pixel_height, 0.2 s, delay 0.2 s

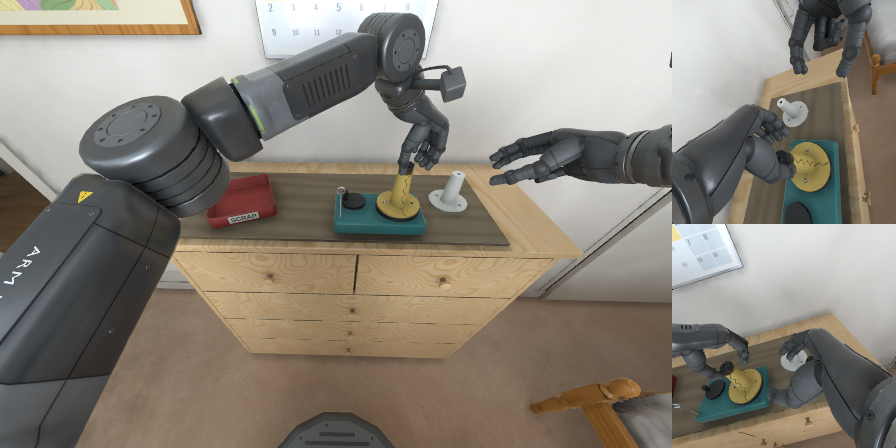R 282 200 343, -67 65 37, 48 0 88, 56, tips 15 11 124, 24 82 125, 6 82 125, -10 40 66, -21 39 60. L 167 233 412, 0 100 0, -87 0 -49, 43, tips 9 -14 124, 21 -72 125, 4 -72 125, -13 -73 122, -28 -75 109. Base. Camera 397, 0 69 72, 100 0 0

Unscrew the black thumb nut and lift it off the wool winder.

R499168197500500500501t500500500i500500500m500500500r500501500l500500500 L410172166500504500493t506493500i500500500m500500500r500500500l500500500 B500500499
